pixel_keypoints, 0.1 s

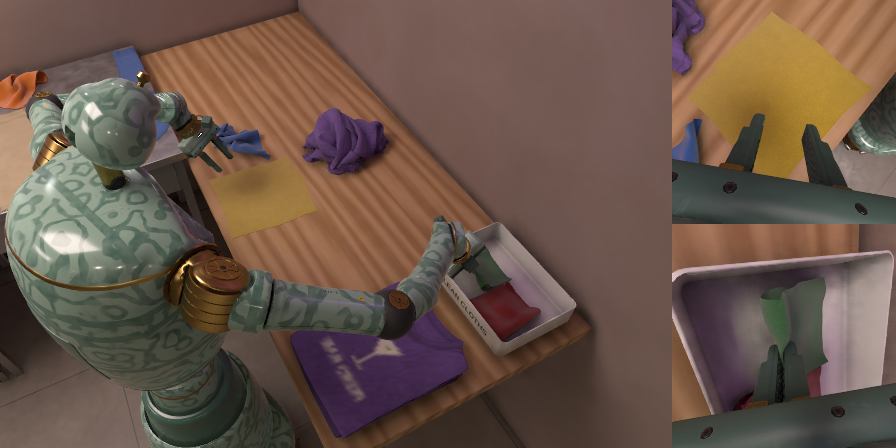R 340 106 1365, 45 35 82, 72 -69 -9, 4. L -320 -176 1525, 56 62 54, -54 77 -33, 40. Base. Camera 1984, -3 -64 -77

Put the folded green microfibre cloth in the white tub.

R620540501629566501634559502 L357361500 B500500500
